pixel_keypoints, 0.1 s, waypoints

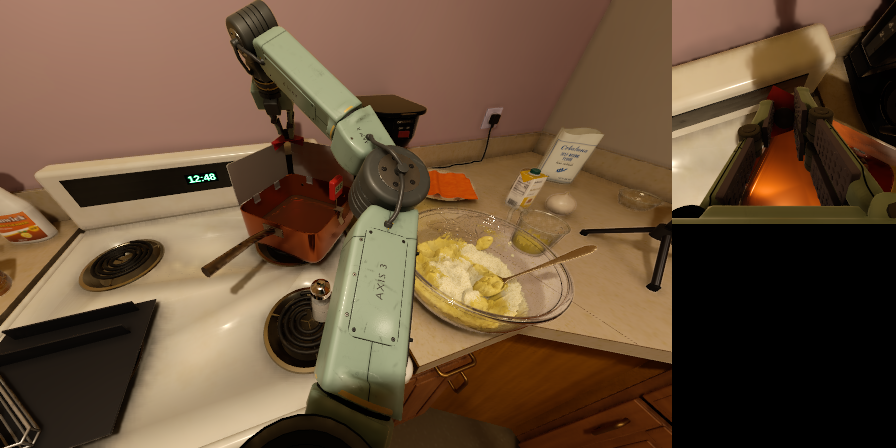R -141 -267 636, 1 27 96, 100 1 -1, 19. Base. Camera 1361, 0 -79 -62

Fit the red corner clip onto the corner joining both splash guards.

R438307515446361511454361511 B499500500
